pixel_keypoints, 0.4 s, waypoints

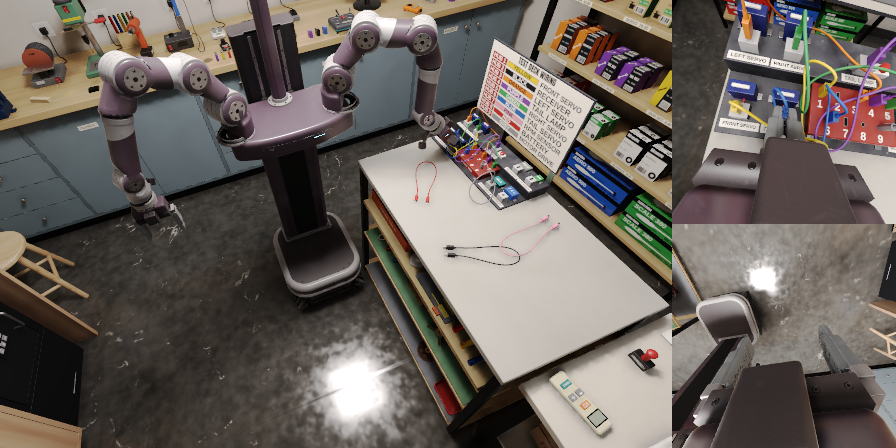R -545 19 1143, 8 62 78, -93 33 -17, 94. L 463 -334 1408, 70 23 68, 36 71 -61, 8. Base. Camera 978, -8 -63 -78

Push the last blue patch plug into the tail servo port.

R312470500 L599357505615378507613374502 B500500500
